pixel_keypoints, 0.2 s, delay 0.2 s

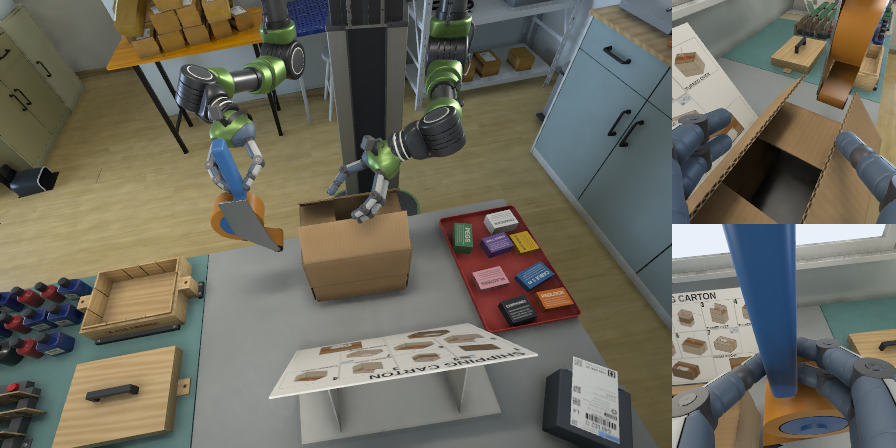R -193 -77 658, 13 96 -23, -99 14 1, 15, tips 0 -18 145, 12 14 146, -12 14 145. L 22 -48 723, -65 75 11, -54 -55 63, 85, tips 0 52 146, 12 -50 147, -12 -50 147. Base. Camera 1611, -11 -60 -79

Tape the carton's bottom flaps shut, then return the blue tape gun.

R406370529418448532408450531t500529487i500474486m500474486 L547423560498466558527505560t500500500i500500500m500500500 B500500500
